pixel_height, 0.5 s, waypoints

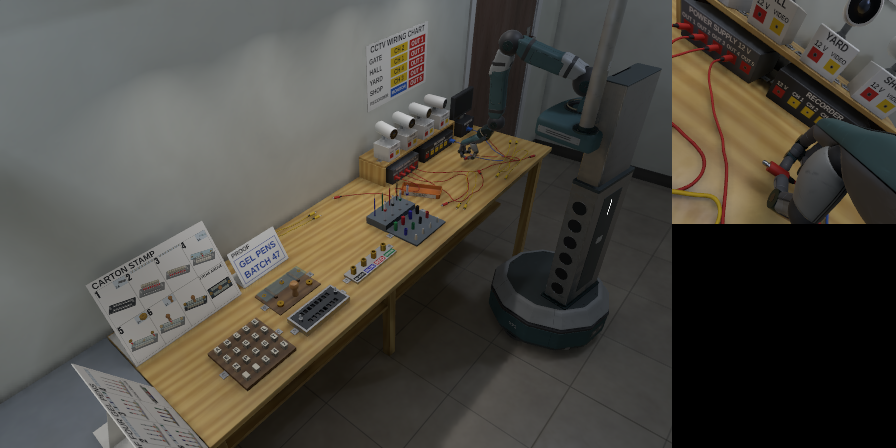R 559 1207 2117, -7 99 -14, -71 5 70, 0, tips 17 34 106, 19 55 108, 7 44 63. Base. Camera 1243, -4 59 81, 100 6 0

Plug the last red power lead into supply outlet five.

R454158057458556510500t502513493i503484489m500500500 B500500500
